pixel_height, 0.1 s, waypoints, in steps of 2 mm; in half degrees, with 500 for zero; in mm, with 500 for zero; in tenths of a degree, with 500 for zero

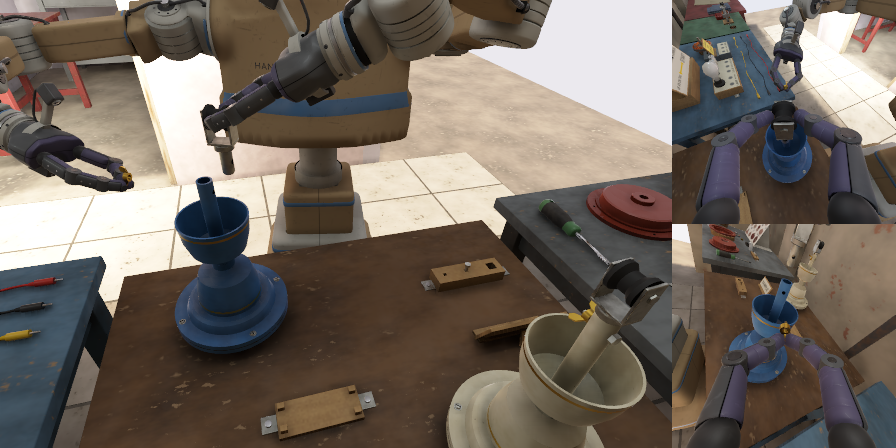R -303 280 459, 90 33 -27, -17 -31 -94, 0, tips 0 -6 146, 0 7 147. L -133 168 432, -87 48 13, 15 0 99, 23, tips 0 20 145, 0 -20 146. Base. Camera 1263, 0 61 80, 100 -1 0

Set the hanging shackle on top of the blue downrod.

R119182492500500500501t500510495i500485493 L193118543500499500486t500478490i500532484 B500500500
